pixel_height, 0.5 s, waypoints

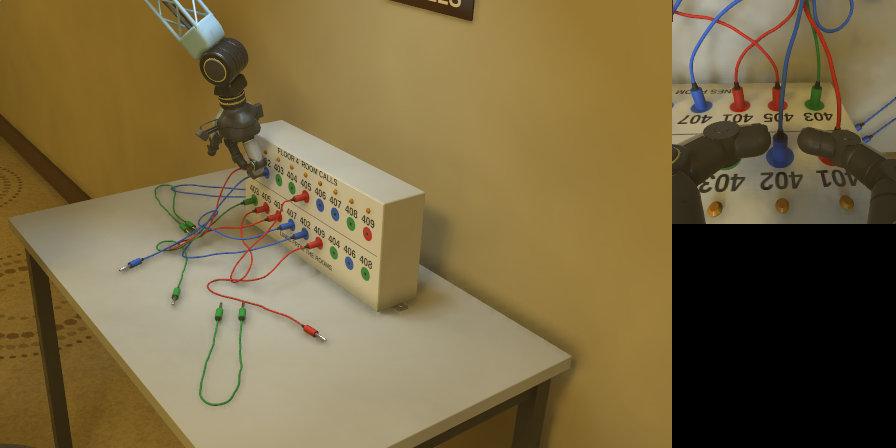R -185 708 1762, 15 97 18, -56 -7 83, 21, tips 0 -23 158, 30 124 157, 0 21 160, -30 125 157. Base. Camera 888, 1 43 90, 100 -3 0

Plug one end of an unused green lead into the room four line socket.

R221164197500538499501t500500500i500500500m500500500r500500500
